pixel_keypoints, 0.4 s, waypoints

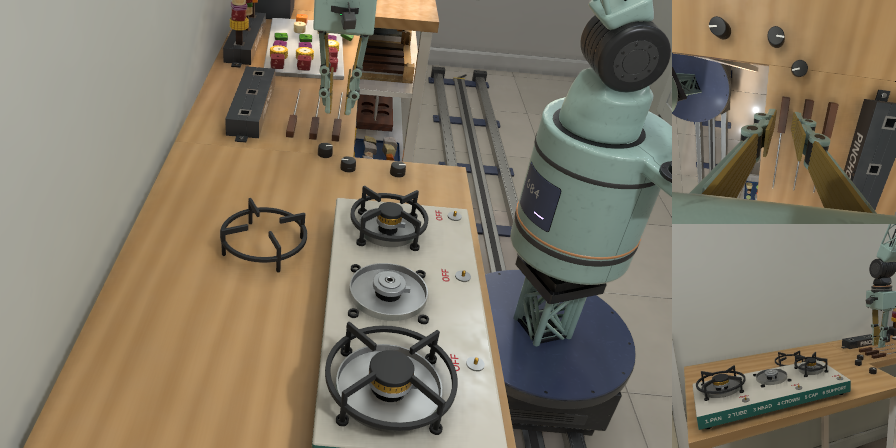R 6 -262 1488, -7 81 59, -100 -9 2, 28. Base. Camera 743, 7 -81 -59

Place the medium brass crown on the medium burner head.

R506236500513318500491315500 B492478563
